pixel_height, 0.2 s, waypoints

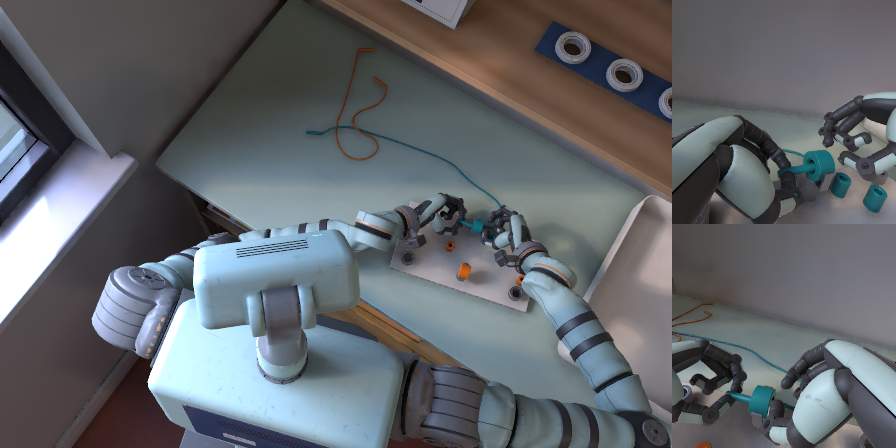R 299 1280 435, -61 74 29, 43 0 90, 7, tips 14 26 91, 15 54 92, 6 36 62. L 258 1297 451, 81 53 -25, -35 9 -93, 0, tips 14 -31 90, 16 -45 92, 5 -38 53. Base. Camera 1342, 1 95 33, 100 -1 0

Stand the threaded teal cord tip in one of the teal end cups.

R483221086501499501501t500499500i500500500m500500499 L451215060503497507500t500495498i500504497m500500500 B500500500
